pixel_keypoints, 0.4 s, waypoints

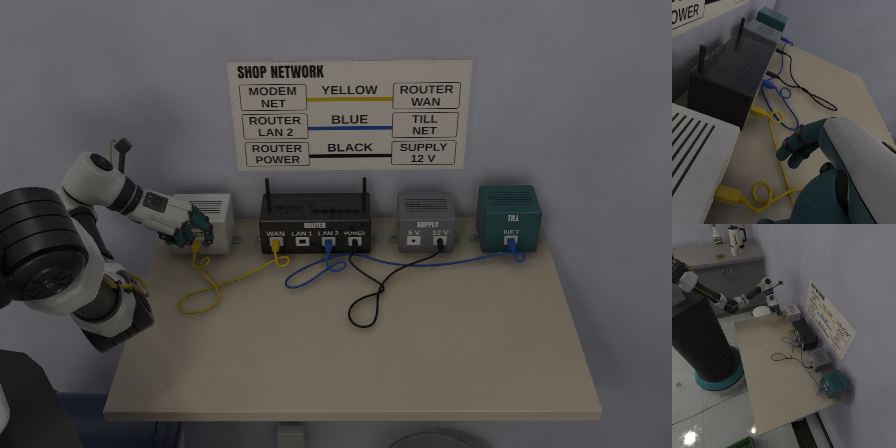R -281 27 1515, 20 63 75, 97 -4 -23, 59, tips 15 10 124, 24 84 126, 6 84 126, -10 40 66, -21 39 60. Base. Camera 994, -2 -81 -59

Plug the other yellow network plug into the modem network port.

R313481467323526480367517477t500494500i500506500m500506500r500501499l500500500 B500500500
